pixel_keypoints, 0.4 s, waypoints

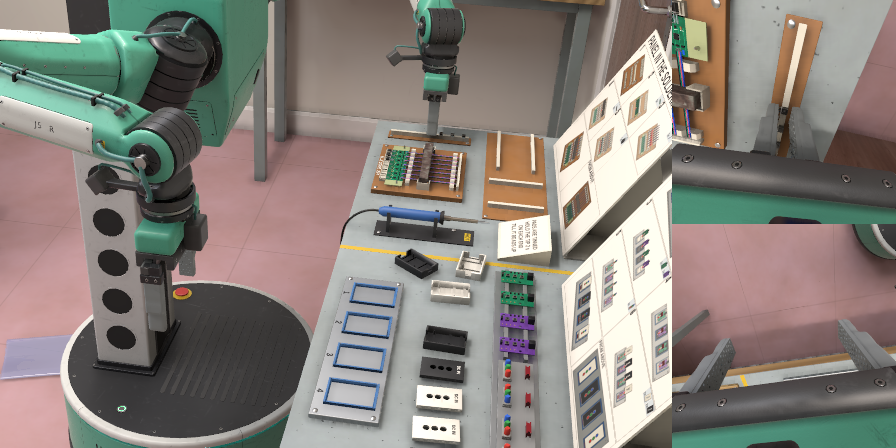R -206 87 1178, -3 85 52, 16 -51 85, 110. L 198 -198 1907, -5 90 42, 15 -41 90, 13. Base. Camera 1621, 3 -85 -52

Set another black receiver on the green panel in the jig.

R332480500 L600270500595352499594358501 B500500500
